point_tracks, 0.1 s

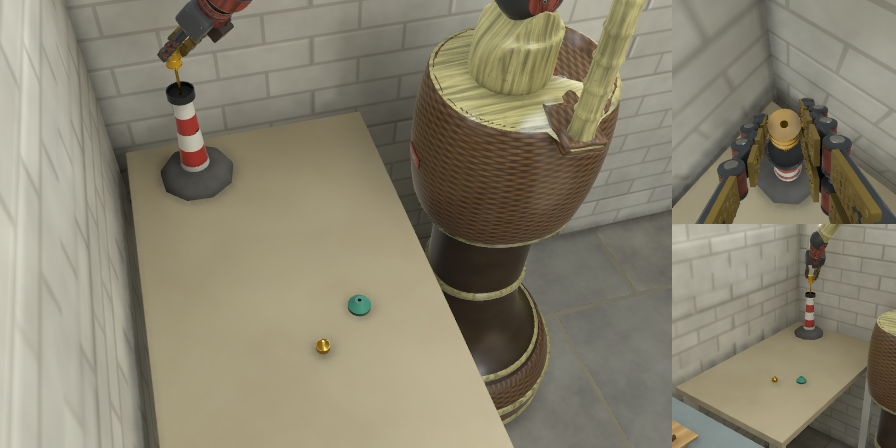R -300 -326 1265, -57 20 80, 54 -64 55, 28. Camera 1086, 1 -65 -76
0: (199.2, 18.1, 1.169)
1: (163.7, 53.3, 1.251)
2: (181.3, 40.3, 1.278)

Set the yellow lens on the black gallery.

0: (200.1, 21.5, 1.174)
1: (169.8, 52.6, 1.264)
2: (177.4, 47.0, 1.276)
